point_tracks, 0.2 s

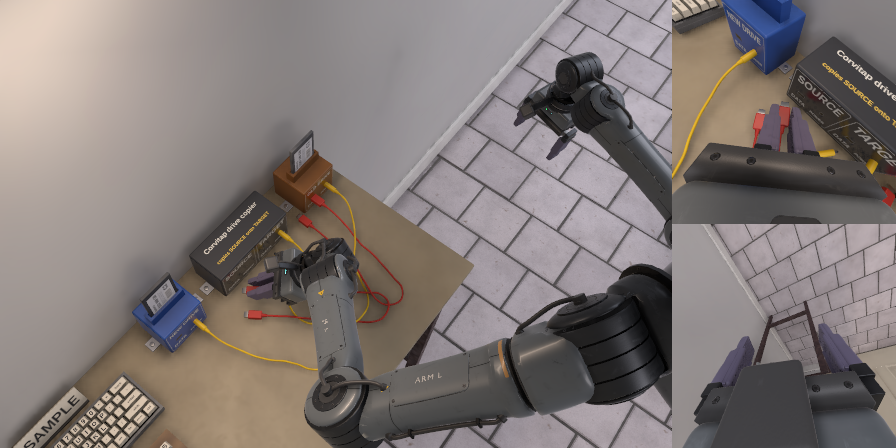R 439 -191 1457, -12 46 88, 59 74 -31, 94. L -159 129 1332, -76 29 58, 2 -88 47, 16. Base. Camera 2144, 2 -48 -88
0: (558.9, 101.3, 1.351)
1: (518.3, 117.4, 1.474)
2: (554.2, 154.1, 1.439)
10: (299.1, 272.3, 1.262)
11: (256.1, 279.2, 1.341)
12: (254.7, 295.8, 1.324)
base: (0.000, 0.000, 0.000)

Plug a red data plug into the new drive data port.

0: (558.8, 101.6, 1.351)
1: (518.2, 117.6, 1.474)
2: (554.1, 154.3, 1.439)
10: (287.3, 288.2, 1.231)
11: (245.2, 292.8, 1.311)
12: (243.0, 302.3, 1.301)
